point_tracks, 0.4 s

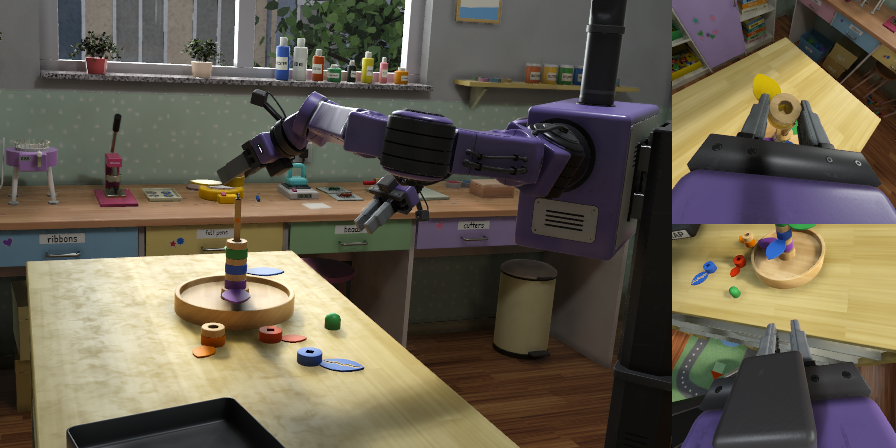R 63 1 1771, -65 65 -40, -65 -21 73, 20. L -188 -94 1542, -76 41 51, 49 -17 86, 41. Camera 543, 6 -97 -23
0: (400.1, 187.7, 1.819)
1: (371.3, 225.4, 1.757)
2: (358.5, 221.4, 1.786)
10: (279.8, 142.1, 1.480)
11: (242.3, 170.2, 1.568)
12: (222.9, 174.1, 1.516)

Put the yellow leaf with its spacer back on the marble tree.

0: (400.1, 187.7, 1.818)
1: (371.3, 225.4, 1.756)
2: (358.5, 221.3, 1.785)
10: (284.1, 154.6, 1.505)
11: (246.9, 182.3, 1.591)
12: (229.3, 186.3, 1.543)
